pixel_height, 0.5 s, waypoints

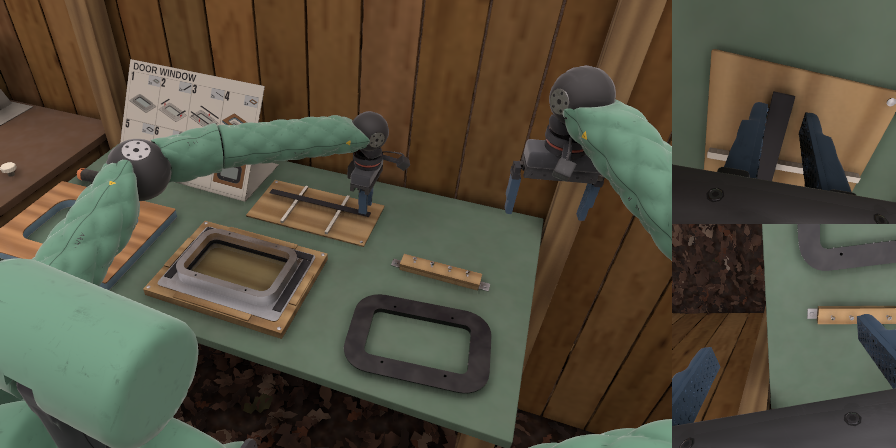R 363 568 725, 0 100 0, -99 0 14, 110. L 78 824 1063, 0 100 -1, -36 -1 -93, 27. Base. Camera 870, 0 64 77, 100 -1 0

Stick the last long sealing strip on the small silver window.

R545208302 L365209027501500500500 B500500500
